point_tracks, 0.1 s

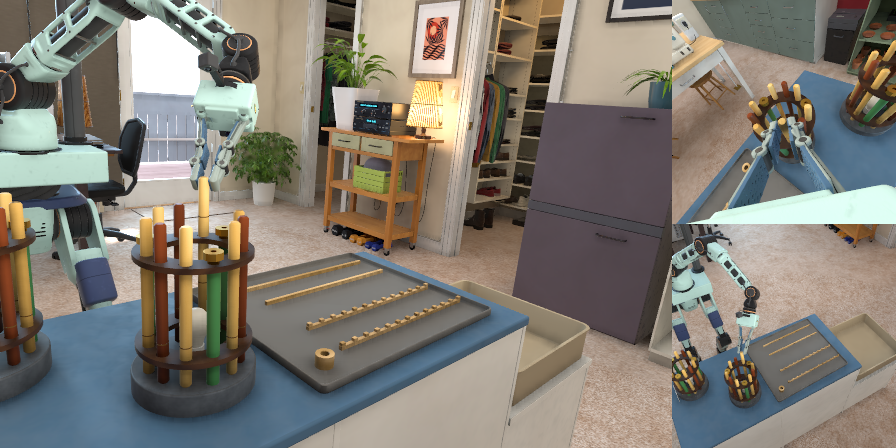R -196 -74 737, -8 83 -56, -100 -8 2, 15. Base. Camera 1131, 7 -96 -25
0: (222.3, 118.8, 0.804)
1: (217.3, 175.5, 0.737)
2: (194.8, 173.6, 0.738)
base: (0.000, 0.000, 0.000)

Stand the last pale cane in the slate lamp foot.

0: (222.1, 130.6, 0.809)
1: (212.5, 187.7, 0.742)
2: (199.5, 186.7, 0.742)
